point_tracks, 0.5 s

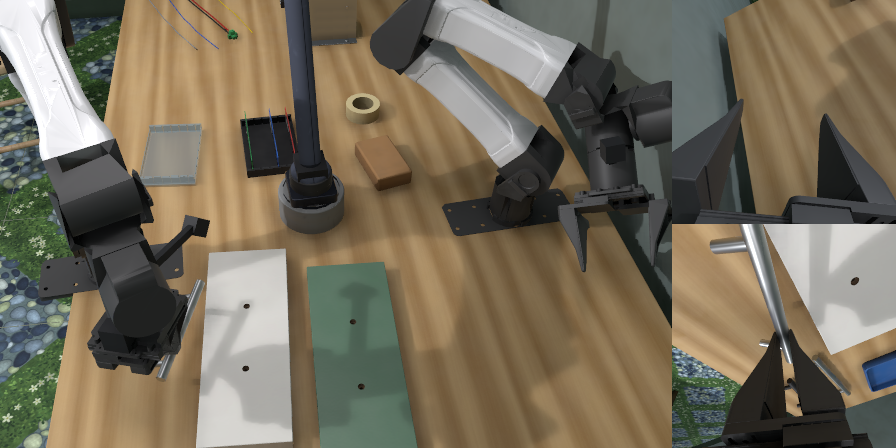R -196 142 813, 5 80 60, 97 10 -21, 11. L 338 43 823, 3 98 -17, -87 11 48, 75. Camera 753, 0 -69 -72
0: (148.4, 265.7, 0.742)
1: (158.1, 341.0, 0.817)
2: (182.0, 344.5, 0.810)
10: (606.1, 162.1, 0.843)
11: (574.8, 262.1, 0.846)
12: (659.2, 255.4, 0.800)

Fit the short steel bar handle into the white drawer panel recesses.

0: (145.9, 261.6, 0.761)
1: (206.0, 332.2, 0.822)
2: (219.1, 327.6, 0.812)
